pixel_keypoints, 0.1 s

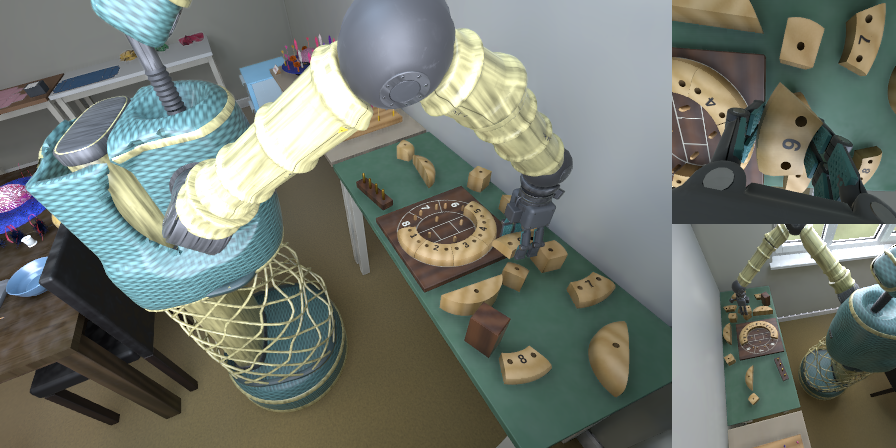R 452 44 812, 16 70 70, 13 69 -71, 59. Base. Camera 803, -15 -69 -71

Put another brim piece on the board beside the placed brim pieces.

R678450544661488535672518546 B500500500
